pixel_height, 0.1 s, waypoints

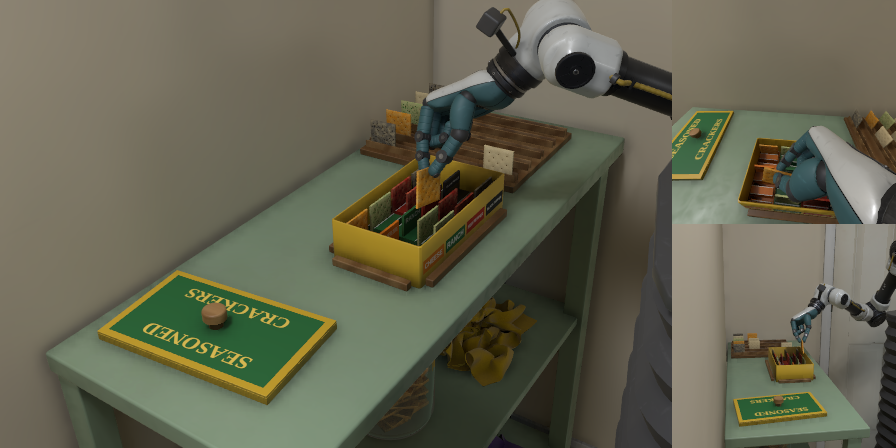R 100 451 916, -37 83 -42, -66 9 75, 0, tips 15 39 124, 17 54 125, 6 45 63, -10 43 55, -22 42 51. Base. Camera 589, -3 50 86, 100 5 0

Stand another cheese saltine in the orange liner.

R421197110499489501500t502510497i501491497m500499500r500500500l501499501 B500500500
